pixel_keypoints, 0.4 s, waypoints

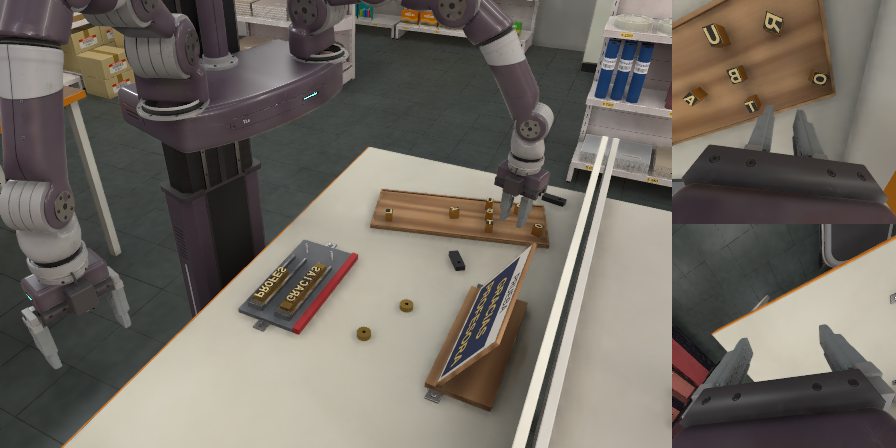R -352 159 798, 2 82 57, 69 -43 59, 94. L 387 -15 1223, 0 82 57, 73 39 -56, 29. Base. Camera 751, -2 -82 -57

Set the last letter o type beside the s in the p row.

R229569500 L715416518714494516694481517 B500500500
